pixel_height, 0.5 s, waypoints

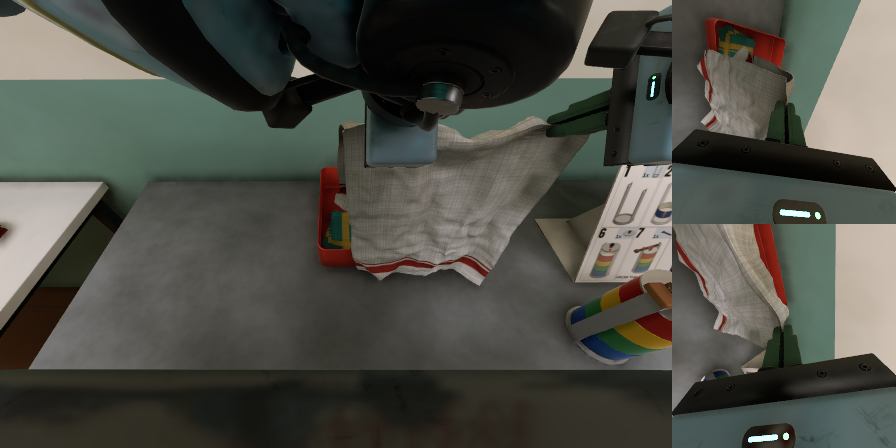R 264 166 277, 0 71 70, -1 -70 71, 3. L 48 161 271, 0 70 72, 0 -72 70, 2. Base. Head 0 52. Camera 561, 0 79 62, 100 0 0

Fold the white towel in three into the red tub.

R537106395501501500503 L366107400499500502498 B500500500
